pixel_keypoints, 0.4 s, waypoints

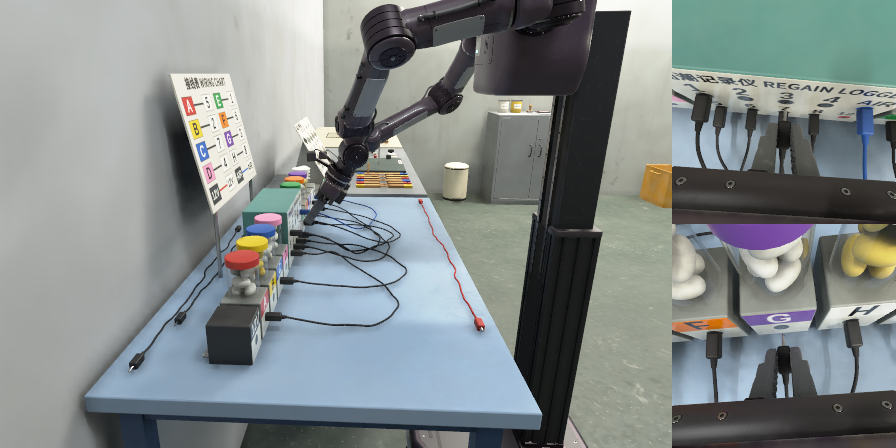R -50 -65 1532, -54 79 29, 6 -31 95, 13. L -69 -16 1210, -54 79 29, 6 -31 95, 13. Base. Camera 462, 0 -95 -31

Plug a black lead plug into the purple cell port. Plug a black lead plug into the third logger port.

R501427500481471504482469496 L494434500470488495470490505 B500500500
